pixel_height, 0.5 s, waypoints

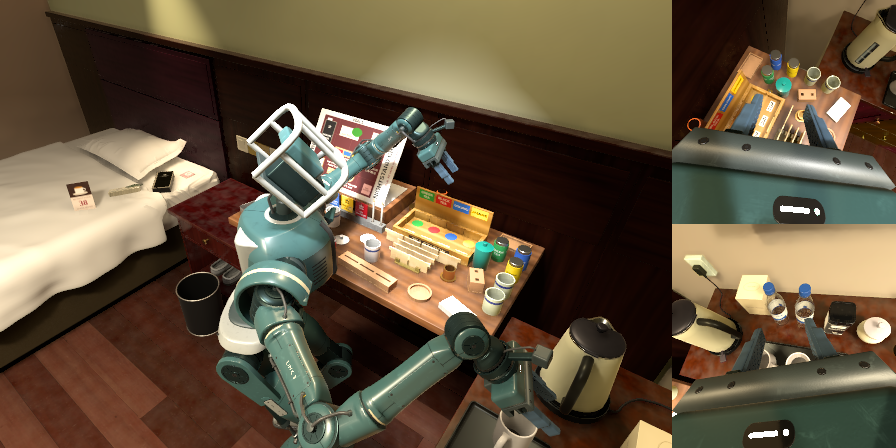R 366 681 417, 73 64 -24, -31 -1 -95, 56. L 352 619 1154, 65 73 -18, -38 12 -92, 57. Base. Camera 1239, 0 57 82, 100 0 0

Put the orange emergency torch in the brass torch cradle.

R548410559500500500500 L449169612526561520500 B500500500
